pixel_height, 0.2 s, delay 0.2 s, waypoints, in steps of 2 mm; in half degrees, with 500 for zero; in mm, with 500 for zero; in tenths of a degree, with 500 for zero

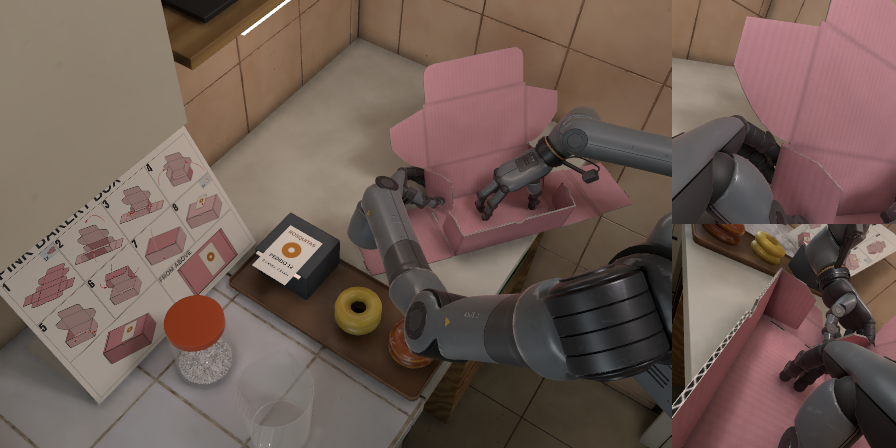R 363 1087 924, -2 100 0, -98 -2 -19, 88, tips 17 -6 123, 28 99 125, 6 99 124, -13 40 67. L 204 1062 949, 84 47 28, 31 0 -95, 42, tips 17 -17 124, 26 -76 125, 6 -76 124, -13 -40 66. Base. Camera 1995, 0 78 63, 100 -1 0

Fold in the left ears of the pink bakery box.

R508210449499500500485t502513502i500500500m500494501r500500500 L435190466500500499458t502469492i499518497m500516495r500500495 B500500500
